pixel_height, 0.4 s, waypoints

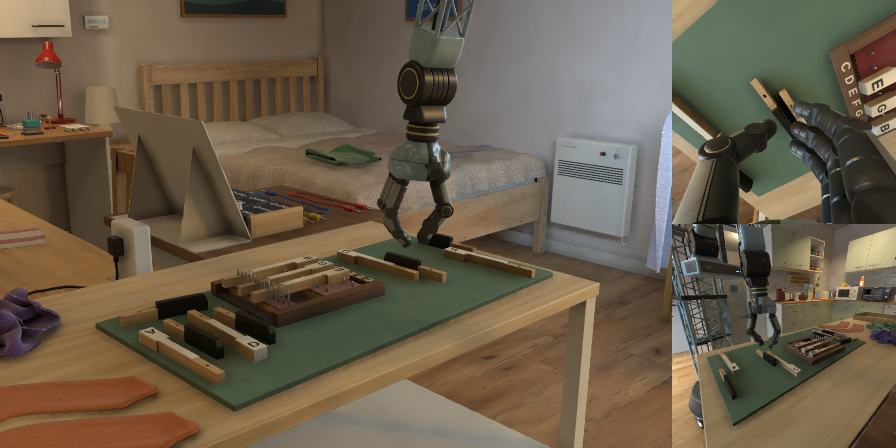R 144 378 1368, -7 100 0, -99 -7 -14, 18, tips 0 -22 175, 30 19 178, 0 20 178, -30 19 178. Camera 473, 0 26 97, 100 0 0

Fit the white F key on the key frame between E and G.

R479232084499442498501t500500500i500501500m500500500r500500500
